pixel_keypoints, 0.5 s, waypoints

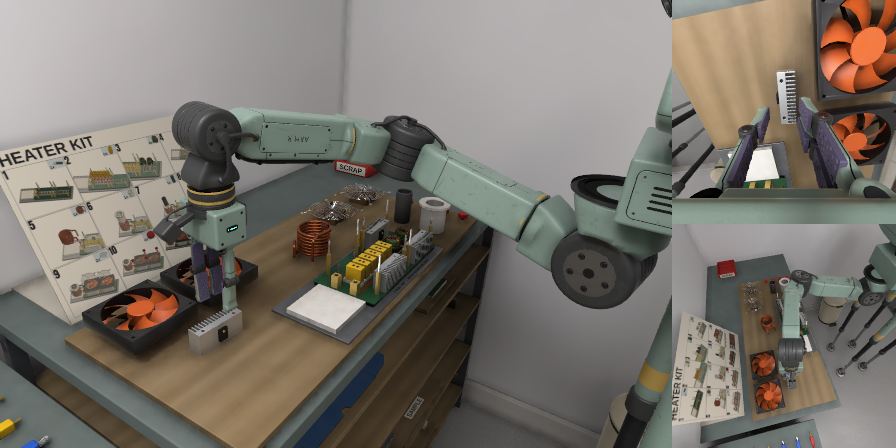R -175 102 738, -3 91 42, -74 -31 59, 37. Base. Camera 514, 4 -90 -42

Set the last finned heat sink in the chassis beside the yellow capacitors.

R374504502392621504367600500 B500500500
